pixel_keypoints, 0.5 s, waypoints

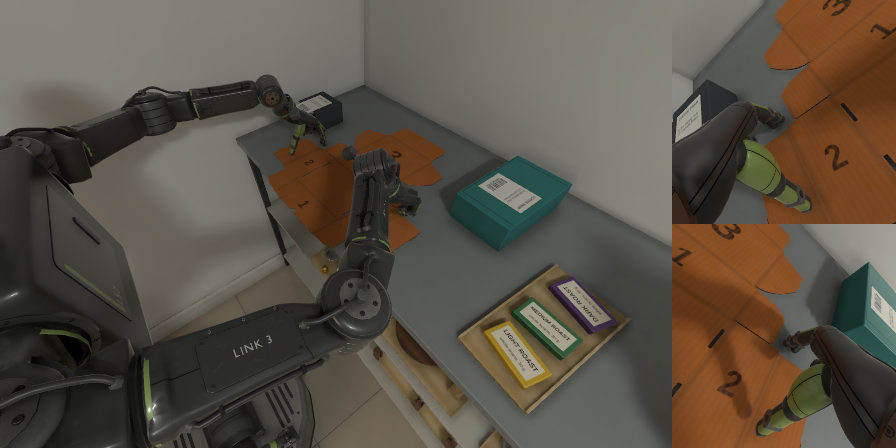R 141 -18 780, -3 70 71, 82 -39 42, 96, tips 15 -12 123, 23 106 124, 6 106 125, -10 40 66, -21 39 59. L -90 -251 1004, -3 70 71, -82 39 -42, 96, tips 15 12 123, 23 -106 124, 6 -106 125, -10 -40 66, -21 -39 60. Base. Camera 1428, -7 -65 -75

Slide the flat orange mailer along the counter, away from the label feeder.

R558436496531506494566481496t500500500i499500500m501502501r500500500l500500500 L469336488455397487485383489t500500500i499500500m500498501r500500500l500500500 B500500500
